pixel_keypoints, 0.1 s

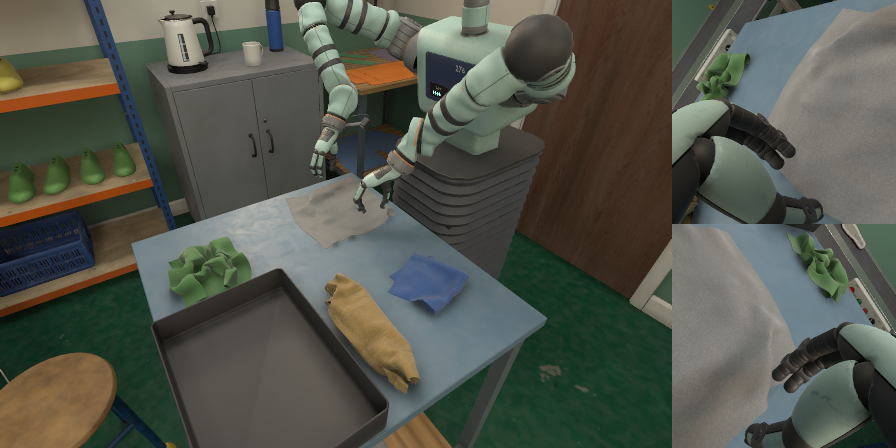R -28 -150 1053, 0 80 60, -62 47 -63, 38, tips 13 14 105, 18 65 106, 3 65 105. L 90 -45 913, 0 80 61, 98 -12 16, 37, tips 13 -14 105, 17 -64 105, 3 -64 105. Base. Camera 576, -1 -80 -60

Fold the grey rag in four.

R486359495495414495477426495t500499500i500501500m500500500 L537406495546469500521476491t500500500i500500500m500500500 B500500500
